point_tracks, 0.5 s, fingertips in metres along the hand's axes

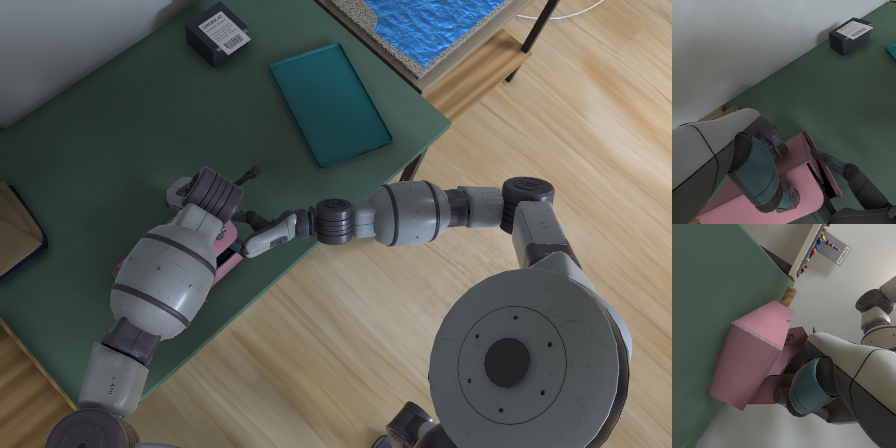R -254 -16 1497, -86 -49 16, -51 75 -42, 0, tips 27 50 152, 30 68 154, 6 68 154. L -276 -5 1427, 6 52 85, 78 51 -37, 59, tips 21 -16 153, 30 -95 154, 6 -95 154. Base. Camera 1509, 11 -39 -91
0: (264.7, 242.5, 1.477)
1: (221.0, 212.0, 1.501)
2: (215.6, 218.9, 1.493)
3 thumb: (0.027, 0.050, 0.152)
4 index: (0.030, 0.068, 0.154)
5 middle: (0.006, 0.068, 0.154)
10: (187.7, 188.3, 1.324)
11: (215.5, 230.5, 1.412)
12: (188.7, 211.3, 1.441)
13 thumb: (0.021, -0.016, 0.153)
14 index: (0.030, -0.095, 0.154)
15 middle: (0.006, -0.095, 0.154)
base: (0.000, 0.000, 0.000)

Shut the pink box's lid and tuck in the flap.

0: (265.4, 239.9, 1.458)
1: (220.3, 210.5, 1.483)
2: (215.1, 217.4, 1.474)
3 thumb: (0.025, 0.075, 0.141)
4 index: (0.029, 0.053, 0.147)
5 middle: (0.006, 0.061, 0.150)
10: (182.0, 185.5, 1.349)
11: (206.8, 226.9, 1.437)
12: (184.8, 209.6, 1.463)
13 thumb: (0.027, -0.055, 0.145)
